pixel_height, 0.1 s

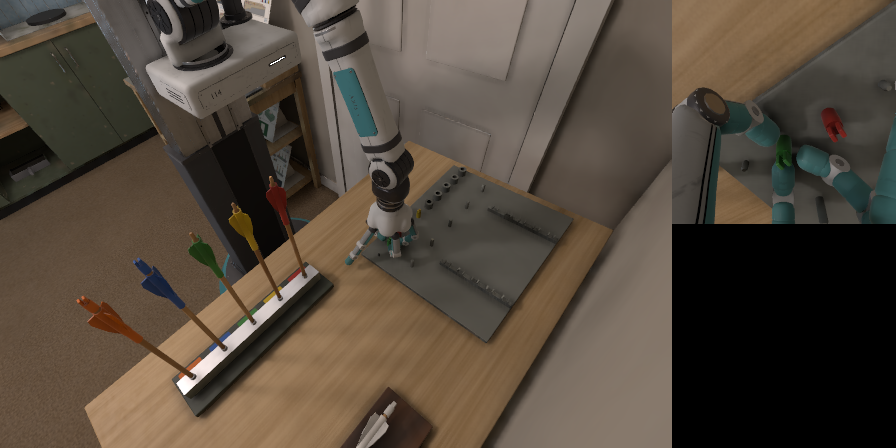R 55 701 516, -1 100 0, 72 1 -70, 21, tips 0 -19 133, 113 -36 129, 10 15 133, -12 15 132, -111 -36 131. Base. Camera 718, -9 76 64, 99 11 0

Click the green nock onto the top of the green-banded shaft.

R388243015500500500491t500505500i500500501m497496500r503497500l498499498 B500500500
